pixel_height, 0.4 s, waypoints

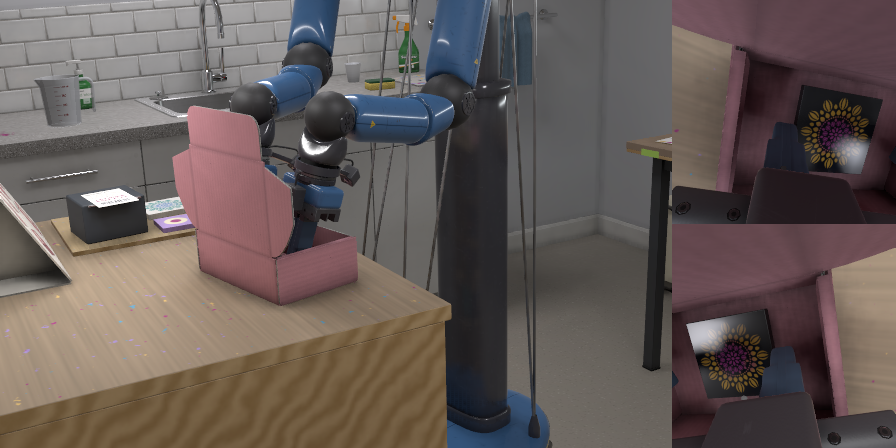R -171 434 1417, -10 96 -28, -62 16 77, 0. L -84 433 1308, -28 96 -3, -62 -15 77, 0. Base. Camera 484, -2 28 96, 100 5 0

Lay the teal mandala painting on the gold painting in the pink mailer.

R233195114501500500500 L280210114500500500500 B500500500
